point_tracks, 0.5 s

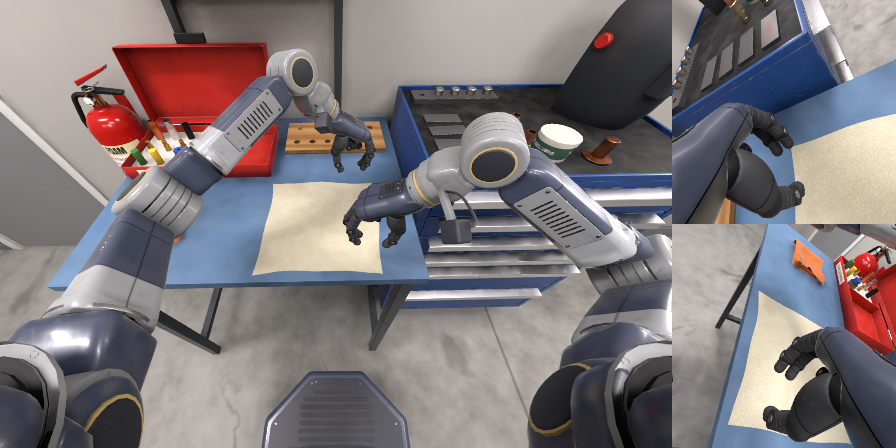R 67 28 462, 0 61 79, -97 -21 16, 38, tips 15 20 124, 24 73 125, 6 73 125, -10 40 66, -21 39 59. L 37 -140 593, -1 62 79, -96 22 -18, 38, tips 15 -21 124, 24 -74 125, 6 -73 125, -10 -40 67, -21 -39 59. Base. Head 0 52. Camera 1339, 0 -61 -79
0: (380.7, 192.7, 0.367)
1: (386.7, 241.6, 0.457)
2: (356.0, 234.9, 0.466)
3: (0.015, 0.020, 0.124)
4: (0.024, 0.073, 0.125)
5: (0.006, 0.073, 0.125)
6: (-0.010, 0.040, 0.066)
7: (-0.021, 0.039, 0.059)
10: (353.9, 116.6, 0.499)
11: (339.0, 166.6, 0.588)
12: (361.8, 162.3, 0.598)
13: (0.015, -0.021, 0.124)
14: (0.024, -0.074, 0.125)
15: (0.006, -0.073, 0.125)
16: (-0.010, -0.040, 0.067)
17: (-0.021, -0.039, 0.059)
base: (0.000, 0.000, 0.000)
head: (-0.001, 0.907)

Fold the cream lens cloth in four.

0: (379.5, 192.7, 0.366)
1: (386.0, 241.6, 0.457)
2: (355.2, 234.9, 0.466)
5: (0.006, 0.074, 0.125)
6: (-0.010, 0.041, 0.066)
7: (-0.022, 0.039, 0.059)
10: (352.9, 116.7, 0.498)
11: (338.4, 166.7, 0.587)
12: (361.1, 162.4, 0.598)
13: (0.015, -0.020, 0.125)
14: (0.024, -0.073, 0.125)
17: (-0.021, -0.039, 0.060)
base: (0.002, -0.027, 0.000)
